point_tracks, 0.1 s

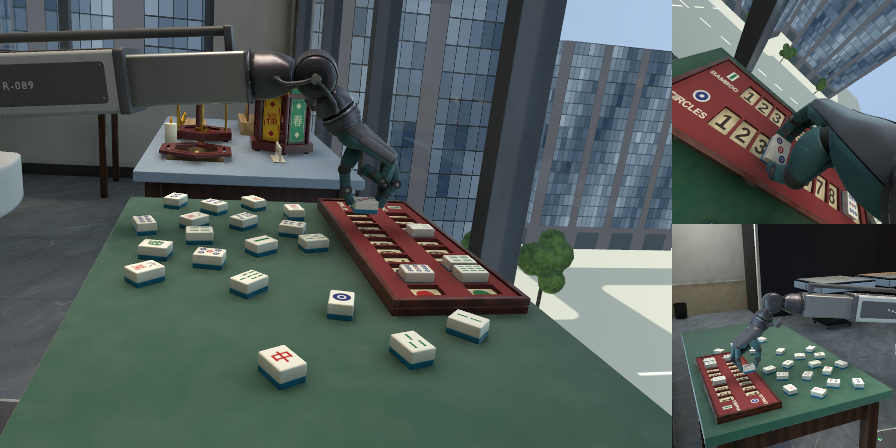R 54 -44 990, -10 95 29, 97 2 25, 38, tips 15 18 122, 24 70 123, 6 70 123, -8 29 64, -17 31 56. Base. Camera 306, 9 -96 -28
0: (374.3, 127.7, 0.956)
1: (350.1, 196.7, 0.983)
2: (382.1, 197.8, 0.997)
3: (0.015, 0.018, 0.122)
4: (0.024, 0.070, 0.123)
5: (0.006, 0.070, 0.123)
6: (-0.008, 0.029, 0.064)
7: (-0.017, 0.031, 0.056)
base: (0.000, 0.000, 0.000)

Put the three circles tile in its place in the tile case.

0: (379.6, 128.4, 0.970)
1: (360.2, 196.5, 1.000)
2: (383.4, 197.2, 1.011)
3: (0.016, 0.029, 0.120)
4: (0.023, 0.065, 0.122)
5: (0.006, 0.065, 0.122)
6: (-0.008, 0.029, 0.062)
7: (-0.016, 0.031, 0.057)
